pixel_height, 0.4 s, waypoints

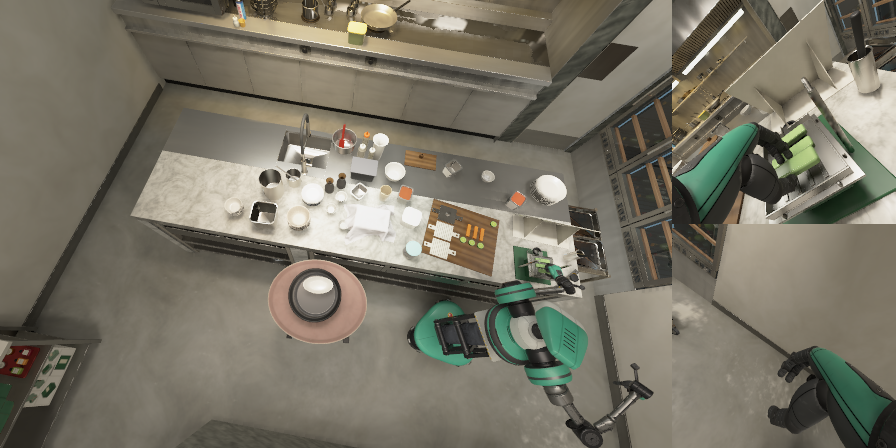R 1631 1651 -244, -1 100 0, 98 1 -20, 43, tips 15 18 124, 24 76 125, 6 76 125, -10 41 66, -21 39 60. L 1499 1778 398, 3 98 19, -17 19 -97, 21, tips 15 -28 124, 24 -64 125, 6 -64 125, -10 -42 56, -22 -42 51. Base. Camera 1925, 5 93 37, 100 -5 0

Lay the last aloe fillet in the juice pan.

R620383274500500500501t500500500i500500500m500500500r500500500l500500500 L545271137498496499485t501488497i498506499m500506498r500500500l500500500 B500500500
